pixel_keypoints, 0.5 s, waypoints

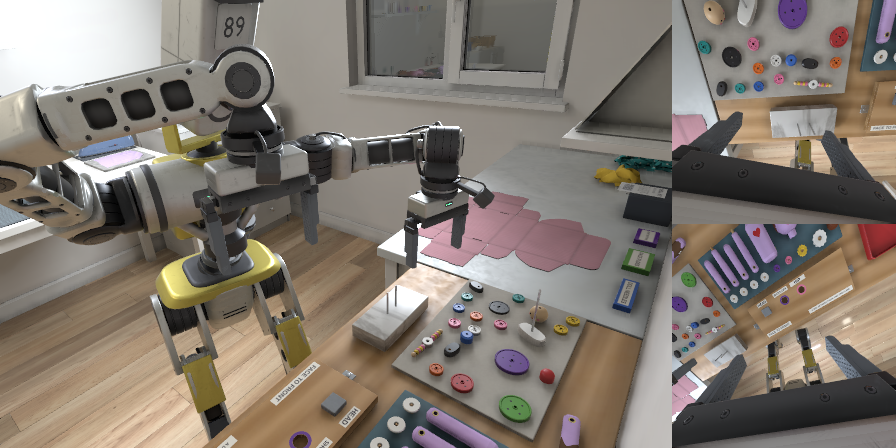R -85 30 535, 6 89 45, -84 28 -45, 110. L 190 51 806, 4 89 45, -83 28 -49, 110. Base. Camera 1369, -6 -89 -45

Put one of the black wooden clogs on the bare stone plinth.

R420399500 L598455494570558497619526493 B500500500
